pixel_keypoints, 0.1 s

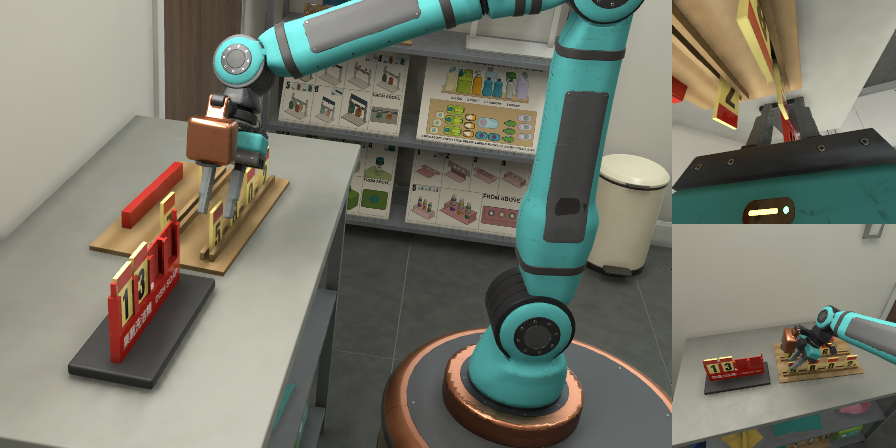R -183 -23 1302, -19 98 -7, 97 18 -17, 30. Camera 673, 8 -88 -46

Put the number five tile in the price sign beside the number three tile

R396363500374474499387477502
